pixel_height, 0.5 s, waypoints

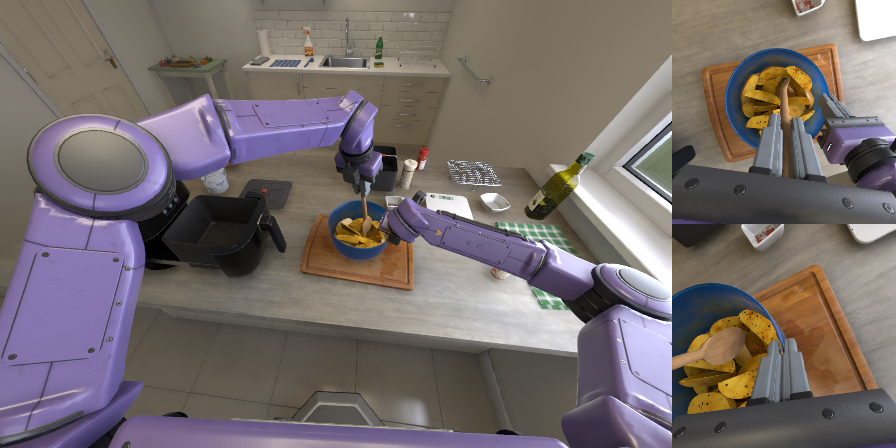R 170 521 440, 7 84 54, 91 16 -37, 5. L 68 372 459, 19 95 24, 85 -3 -53, 11. Base. Head 2 48. Camera 641, 0 74 67, 100 0 0

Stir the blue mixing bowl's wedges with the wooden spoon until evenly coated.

R390231119501499501498 L340191272498497522489 B500500500 E500500
